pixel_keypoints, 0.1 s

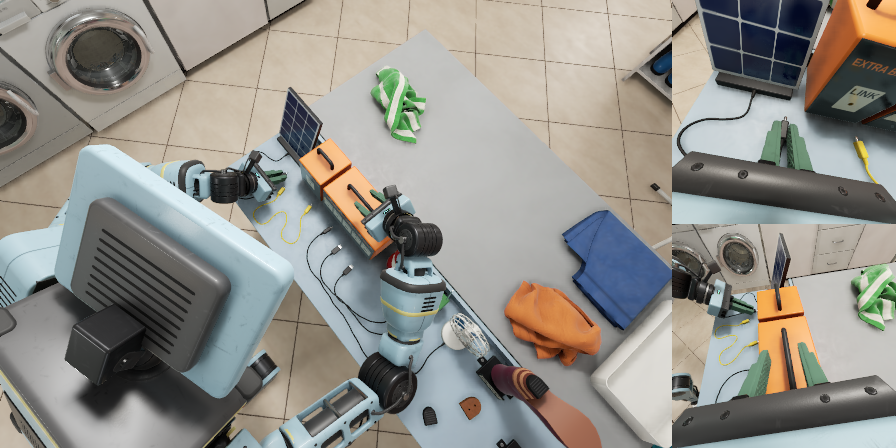R 76 -58 898, -44 -43 79, 78 -62 9, 38. L -167 -144 1092, 57 -24 79, 61 76 -21, 10. Base. Camera 1685, 2 -28 -96

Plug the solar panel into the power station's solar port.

R554492530519473527537452527 L415436467448431471443423469 B500500500
